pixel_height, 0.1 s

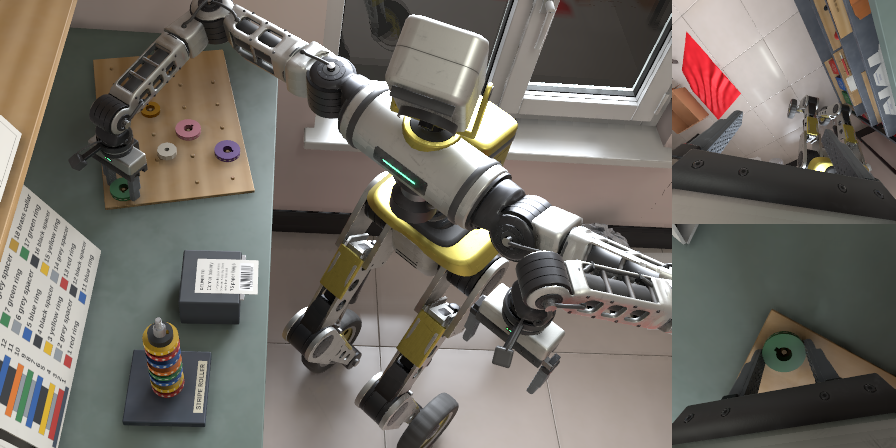R -320 1301 1085, 0 100 0, -82 0 57, 54. L 346 1038 578, 0 100 0, -72 0 69, 110. Base. Camera 1323, 7 78 62, 100 -9 0

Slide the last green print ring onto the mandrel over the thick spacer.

R122181040500499500490 B500500500
